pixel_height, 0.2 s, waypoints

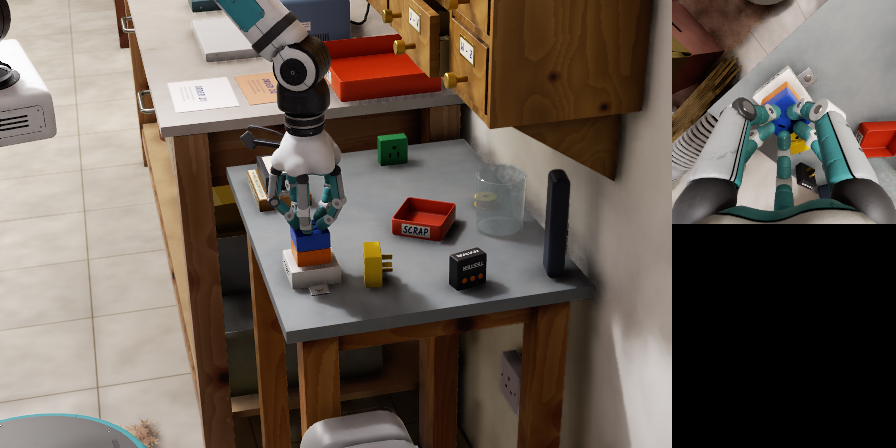R -65 773 1546, 0 100 0, 98 0 20, 24, tips 0 -20 146, 19 -7 146, 12 16 146, -12 16 146, -19 -6 146. Base. Camera 872, -1 45 89, 100 3 0

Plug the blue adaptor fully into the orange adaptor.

R308218099500500500502t500499502i502501502m500500500r500501500l498500502 B500500500
